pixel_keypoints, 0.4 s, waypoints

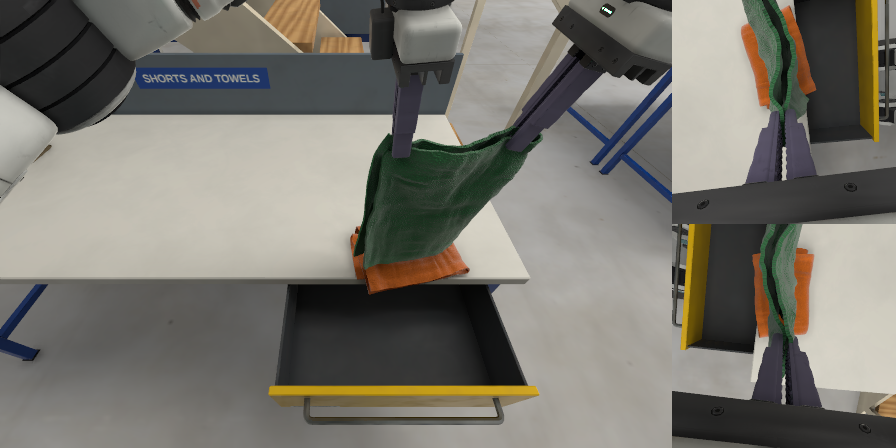R 263 -124 396, -20 57 80, 0 -82 58, 5. L 92 -112 386, 9 58 81, 0 81 -58, 5. Base. Head 0 49. Camera 1356, 0 -65 -76

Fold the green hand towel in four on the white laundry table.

R760240492683381496677368489 L575245493564390497563376489 B500500500
